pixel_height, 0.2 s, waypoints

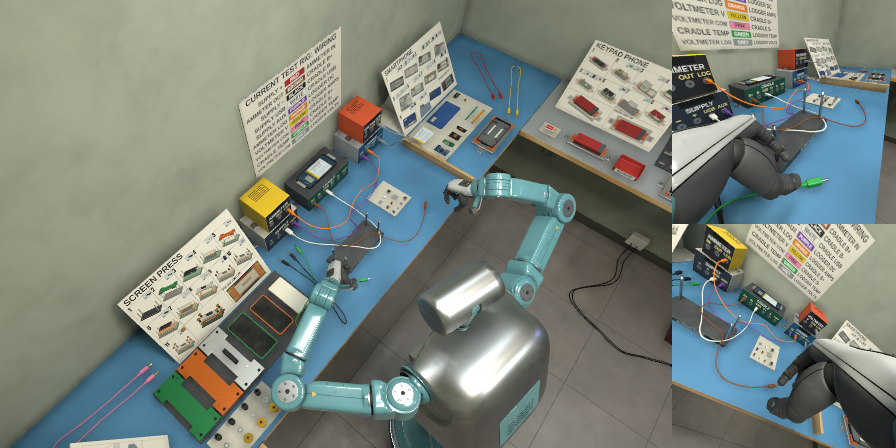R 375 1251 859, -3 100 -2, -60 0 80, 11, tips 15 28 124, 15 65 125, 7 44 74. L 43 1410 682, 58 79 21, 34 0 -94, 11, tips 15 -28 124, 15 -65 125, 7 -44 74. Base. Camera 1474, -1 85 53, 100 1 0

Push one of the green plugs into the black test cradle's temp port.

R451204223500500500501t500500500i500502500m500500499 L359276036499499500499t500500500i499500500m500500500 B500499500
